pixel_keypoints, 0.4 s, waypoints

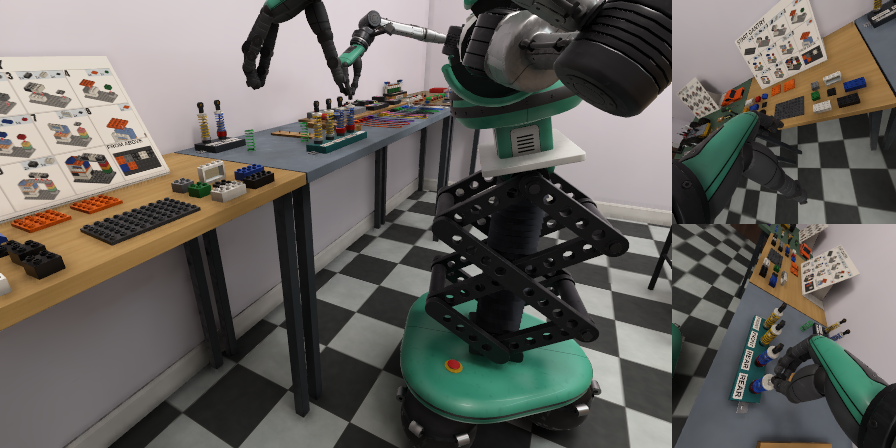R 45 -422 1159, 4 91 42, -75 30 -59, 4, tips 15 37 124, 24 56 125, 6 55 126, -10 42 56, -22 42 51. L -54 -210 522, 4 91 42, 99 1 -12, 96, tips 15 12 123, 21 -106 124, 4 -106 125, -13 -107 122, -28 -104 102. Base. Camera 1042, -3 -91 -41

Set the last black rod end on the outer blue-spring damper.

R512238500513300499512301500t500509498i499497499m500495498r500499501l501500500 L454138501501278501422282502 B500500500
